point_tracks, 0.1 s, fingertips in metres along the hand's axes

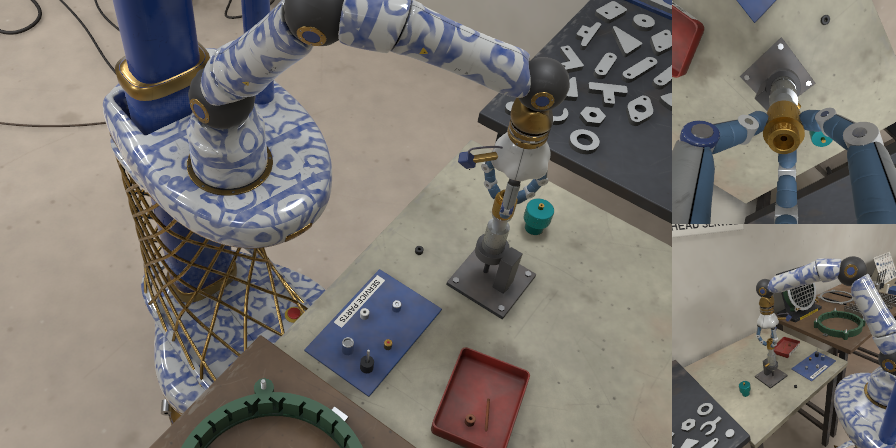R 283 -39 1313, -2 62 78, 30 -74 59, 28, tips 0 -24 146, 21 12 147, -14 12 145. Base. Camera 1213, 2 -62 -78
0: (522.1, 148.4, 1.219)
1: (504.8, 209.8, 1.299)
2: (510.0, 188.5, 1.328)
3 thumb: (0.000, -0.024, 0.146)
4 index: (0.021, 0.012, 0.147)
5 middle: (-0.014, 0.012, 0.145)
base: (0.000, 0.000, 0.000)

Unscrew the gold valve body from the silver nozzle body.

0: (520.1, 147.7, 1.218)
1: (508.3, 206.1, 1.302)
2: (502.2, 190.8, 1.322)
3 thumb: (0.000, 0.002, 0.133)
4 index: (-0.009, -0.014, 0.123)
5 middle: (0.008, -0.004, 0.130)
